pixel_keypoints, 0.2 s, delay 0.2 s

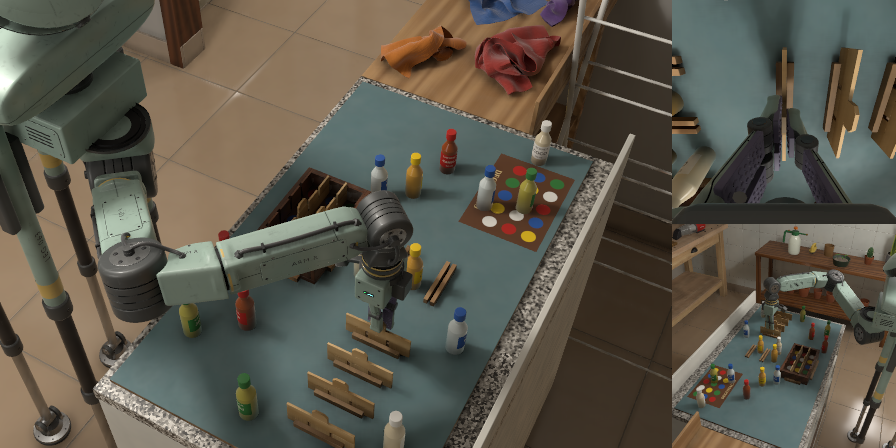R 71 160 1462, 0 67 74, -49 65 -58, 3. Base. Camera 1273, 0 -67 -74

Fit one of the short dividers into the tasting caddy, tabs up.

R539517472540584473534595474 B500500500
